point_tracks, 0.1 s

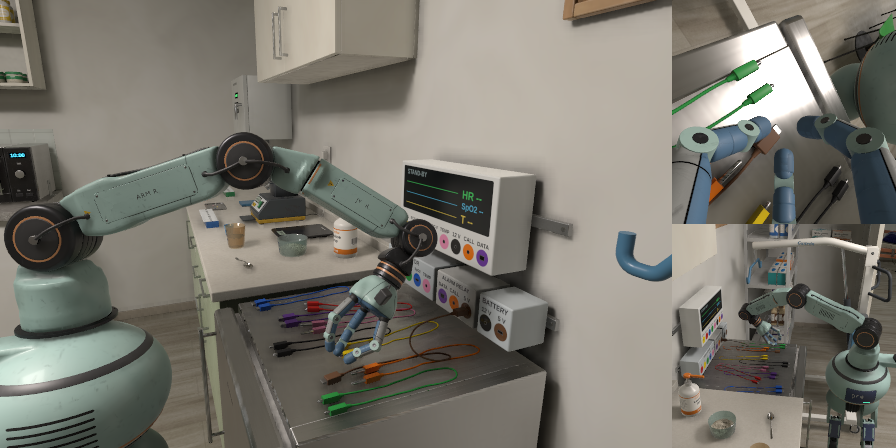R 9 230 770, -57 80 -19, -75 -40 54, 26, tips 0 -21 147, 18 11 147, -18 10 146. Base. Camera 483, 0 -97 -24
0: (375.5, 294.1, 0.793)
1: (349.3, 355.9, 0.758)
2: (330.3, 341.8, 0.782)
3: (0.000, -0.021, 0.147)
4: (0.018, 0.011, 0.147)
5: (-0.018, 0.010, 0.146)
base: (0.000, 0.000, 0.000)

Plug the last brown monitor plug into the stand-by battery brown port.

0: (376.2, 308.8, 0.802)
1: (348.0, 369.3, 0.765)
2: (328.9, 353.9, 0.785)
4: (0.018, 0.011, 0.146)
5: (-0.018, 0.010, 0.147)
